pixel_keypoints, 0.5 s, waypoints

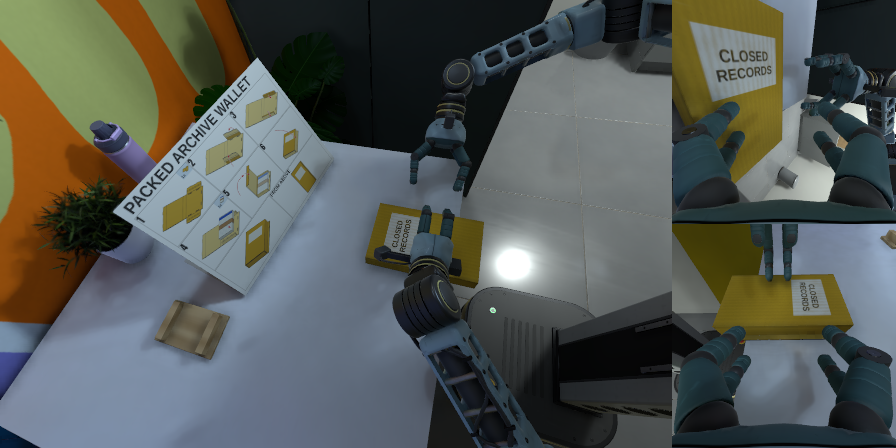R 223 -95 685, -18 98 10, -95 -20 25, 80, tips 18 -48 132, 19 48 131, -19 48 131, -19 -48 131. L 187 16 598, 30 -43 85, 6 -88 -46, 81, tips 19 43 131, 19 -54 130, -19 -54 130, -19 43 131. Base. Camera 644, -13 -48 -87

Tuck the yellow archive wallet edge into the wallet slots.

R613328484624415485581405482t500500500i500500500m500501500r500499500 L585646307596537340584602345t500500500i500510502m500511501r500500500 B500500500
